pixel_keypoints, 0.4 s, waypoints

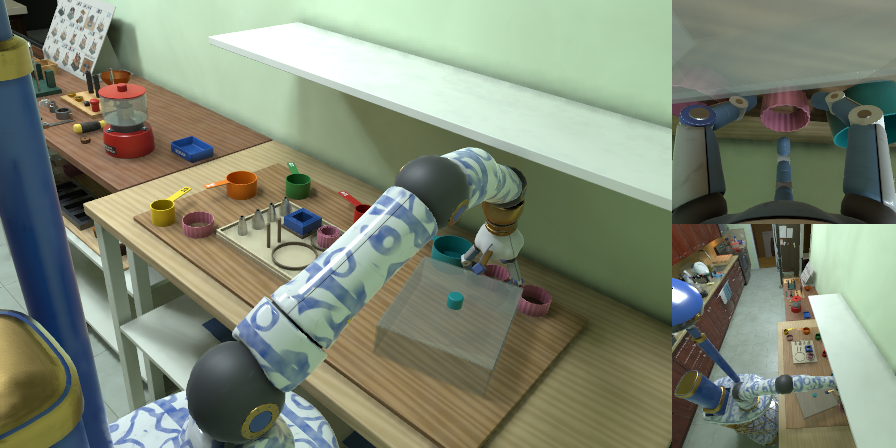R 334 102 1179, 14 67 73, -42 -63 66, 70, tips 0 -43 146, 37 21 146, -38 21 146. Base. Camera 1585, 6 -85 -52

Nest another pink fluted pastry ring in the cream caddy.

R667506516671592503645556504t500500500i500500500m500500500 B500500500
